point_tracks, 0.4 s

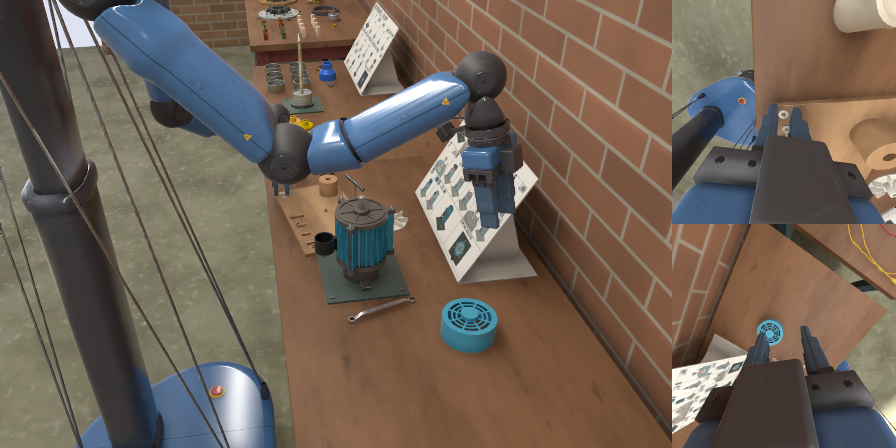R 263 -18 1002, 22 90 39, -64 43 -64, 46. L -155 -97 1765, 2 83 55, 100 -5 4, 20. Base. Camera 906, -2 -84 -55
0: (488.1, 142.0, 0.956)
1: (506.5, 203.6, 1.023)
2: (487.2, 220.7, 0.981)
10: (277.5, 151.2, 1.699)
11: (287.6, 188.6, 1.766)
12: (273.6, 189.2, 1.764)
base: (0.000, 0.000, 0.000)

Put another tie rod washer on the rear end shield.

0: (488.3, 141.9, 0.956)
1: (506.7, 203.5, 1.024)
2: (487.4, 220.7, 0.981)
10: (277.3, 148.9, 1.693)
11: (285.7, 186.5, 1.761)
12: (275.1, 187.0, 1.759)
